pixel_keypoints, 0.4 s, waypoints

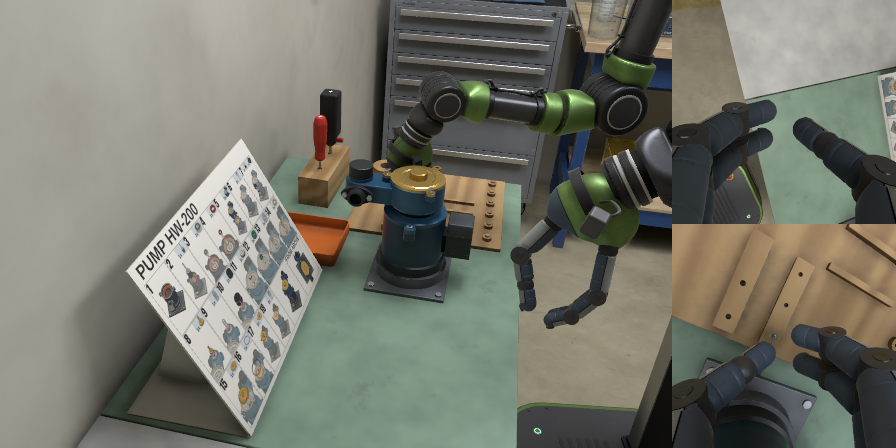R 158 -59 1363, 13 68 72, 94 -33 14, 11, tips 0 -15 145, 12 14 146, -12 13 146. L 227 89 720, -37 89 27, -83 -45 33, 13, tips 0 15 145, 12 -14 147, -12 -15 147. Base. Camera 740, 2 -85 -52

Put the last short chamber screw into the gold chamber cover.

R569431527567495526578489525t500500500i500500500m500500500 L757473500693611499717630501t500499499i500500500m500500500 B500500500
